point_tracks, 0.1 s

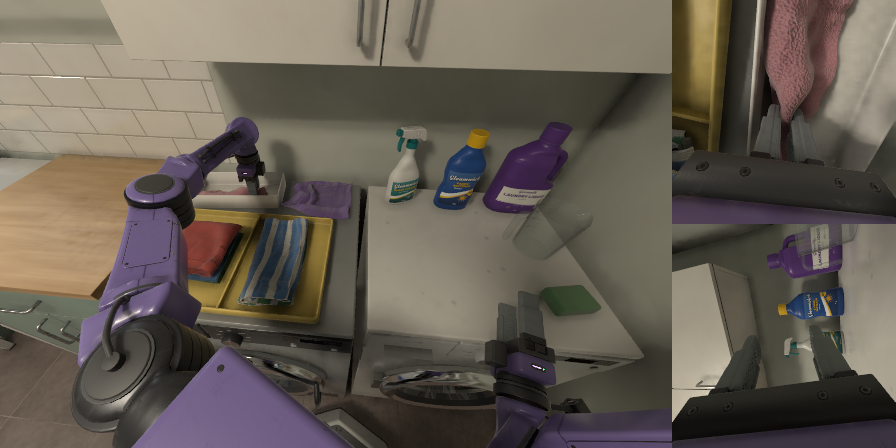R 332 150 442, 35 -78 51, 6 57 82, 59. L -281 -111 836, -6 71 70, 1 -70 71, 14. Base. Head 32 46. Camera 573, 0 -69 -72
0: (518.7, 377.7, 0.381)
1: (529.0, 298.2, 0.410)
2: (504.9, 310.7, 0.475)
10: (247.1, 160.2, 0.751)
11: (255.2, 188.1, 0.848)
12: (252.7, 194.1, 0.824)
base: (0.000, 0.000, 0.000)
head: (0.559, 0.804)

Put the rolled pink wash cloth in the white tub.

0: (518.7, 377.7, 0.380)
1: (529.0, 298.3, 0.410)
2: (504.9, 310.7, 0.475)
10: (250.2, 162.0, 0.761)
11: (257.6, 189.1, 0.858)
12: (255.4, 194.8, 0.836)
